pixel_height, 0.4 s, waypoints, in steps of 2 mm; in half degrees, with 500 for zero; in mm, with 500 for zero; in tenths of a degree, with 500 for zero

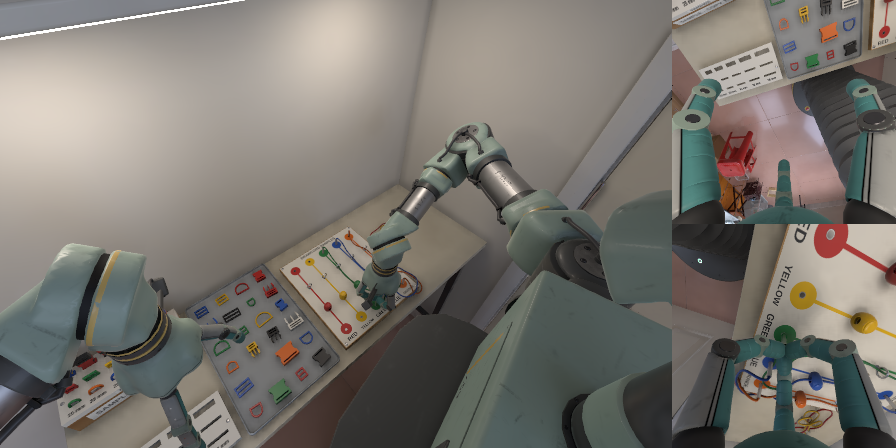R 108 736 415, -1 100 0, -52 -1 85, 0, tips 0 -7 133, 6 6 133, -7 4 133. L -207 467 135, 0 100 0, 62 0 78, 142, tips 0 82 147, 71 -41 147, -71 -41 147. Base. Camera 1537, 0 73 69, 100 1 0

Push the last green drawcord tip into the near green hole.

R377298402500500500500t500505498i494495496m506496495 L191379535500500500500 B500500500
